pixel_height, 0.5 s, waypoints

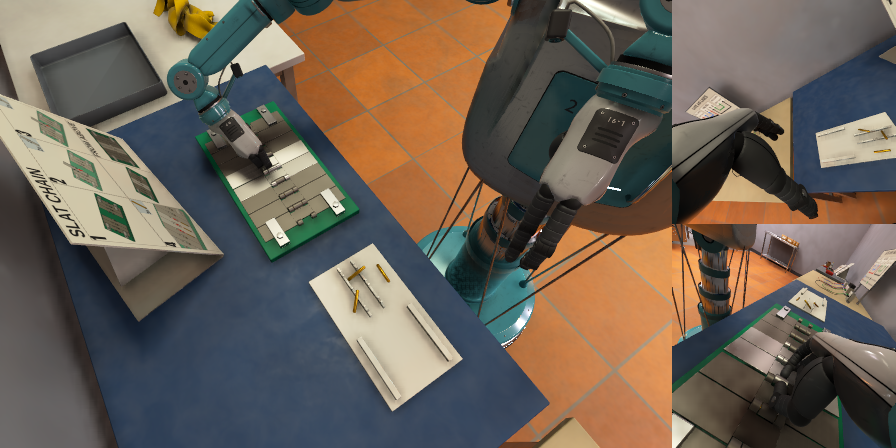R -176 684 553, 23 96 18, 54 3 -84, 2, tips 18 34 107, 19 56 108, 6 45 63. L 215 381 225, 0 100 0, 50 0 87, 96, tips 15 12 123, 21 -106 124, 4 -106 125. Base. Camera 702, -2 87 49, 100 2 0

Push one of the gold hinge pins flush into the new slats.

R268160039499500501505t500499500i499505500m500500506 L534213321 B500500500
